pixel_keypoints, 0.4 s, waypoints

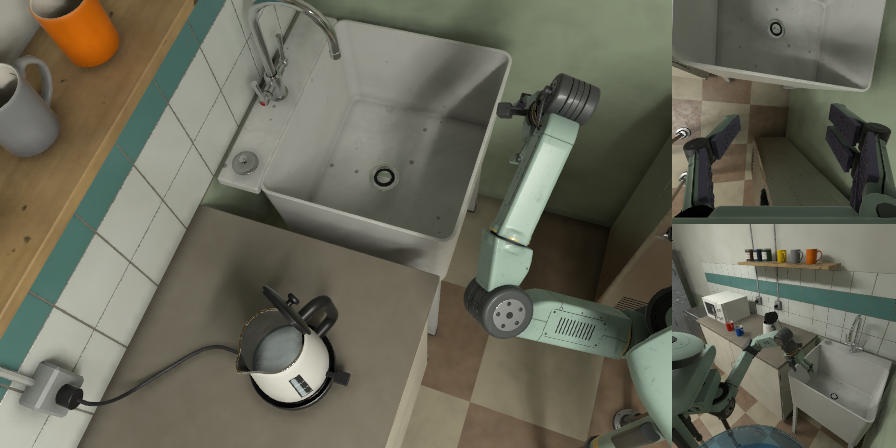R 368 -180 1246, -4 8 100, 20 -98 8, 95. Camera 1283, -13 -42 -90

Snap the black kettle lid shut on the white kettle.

R679409462647433468656391460
